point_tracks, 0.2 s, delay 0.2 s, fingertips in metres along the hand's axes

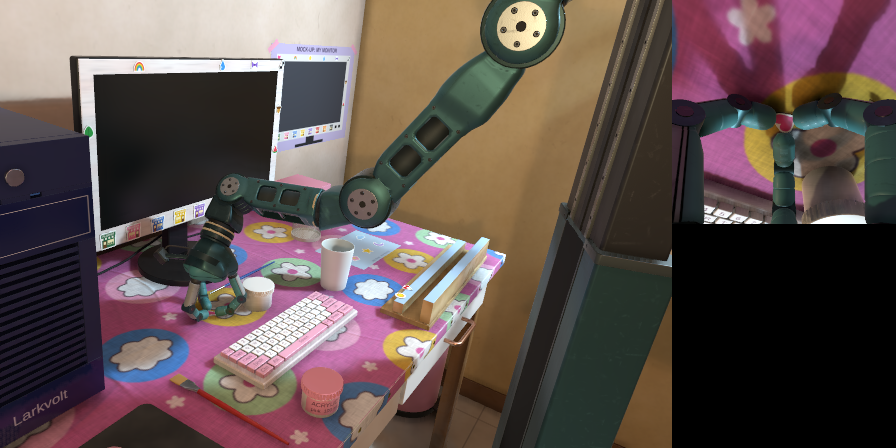R -245 176 992, -11 92 37, 46 -28 84, 17, tips 0 -16 137, 15 8 137, -15 9 136. Base. Camera 548, 11 -93 -36
0: (210.2, 258.3, 0.948)
1: (202.3, 317.9, 0.977)
2: (215.2, 309.7, 1.008)
3 thumb: (0.000, -0.016, 0.137)
4 index: (0.015, 0.008, 0.137)
5 middle: (-0.015, 0.009, 0.136)
base: (0.000, 0.000, 0.000)

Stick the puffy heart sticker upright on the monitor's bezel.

0: (210.1, 258.2, 0.948)
1: (204.9, 316.1, 0.983)
2: (212.5, 311.3, 1.001)
3 thumb: (0.000, -0.015, 0.135)
4 index: (0.012, 0.006, 0.134)
5 middle: (-0.012, 0.007, 0.135)
